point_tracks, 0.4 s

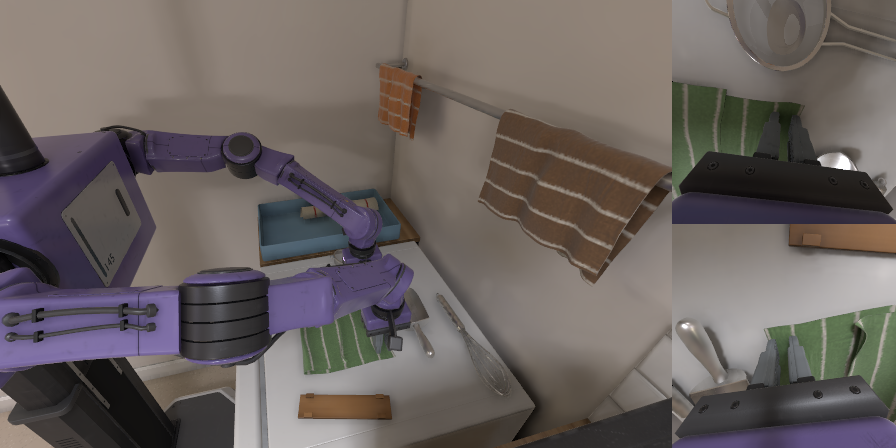R 107 275 708, 3 82 57, -97 15 -17, 16. L 70 170 861, 3 82 57, 98 -15 16, 16. Base. Camera 644, -2 -82 -57
0: (385.3, 308.2, 0.639)
1: (389.3, 341.3, 0.711)
2: (374.2, 344.7, 0.705)
10: (361.0, 250.8, 0.793)
11: (366.4, 282.9, 0.864)
12: (353.9, 285.2, 0.858)
base: (0.000, 0.000, 0.000)

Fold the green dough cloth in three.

0: (383.1, 309.5, 0.639)
1: (385.7, 342.8, 0.710)
2: (373.7, 345.5, 0.705)
10: (359.3, 251.7, 0.794)
11: (363.8, 283.9, 0.864)
12: (353.6, 285.8, 0.860)
